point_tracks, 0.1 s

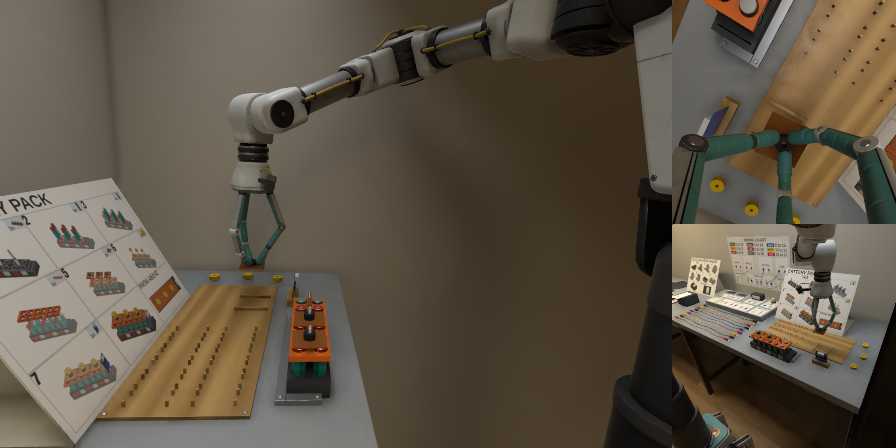R -173 75 762, -5 98 21, -100 -4 -9, 12, tips 0 -12 198, 10 6 198, -11 7 199. Base. Camera 351, 5 -98 -21
0: (252.0, 202.0, 0.737)
1: (259.4, 259.2, 0.764)
2: (243.8, 258.8, 0.761)
3: (0.000, -0.012, 0.198)
4: (0.010, 0.006, 0.198)
5: (-0.011, 0.007, 0.199)
base: (0.000, 0.000, 0.000)

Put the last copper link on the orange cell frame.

0: (276.1, 204.8, 0.695)
1: (280.3, 265.2, 0.721)
2: (270.0, 265.0, 0.719)
3: (0.000, -0.002, 0.195)
4: (-0.004, -0.001, 0.193)
5: (0.004, -0.003, 0.192)
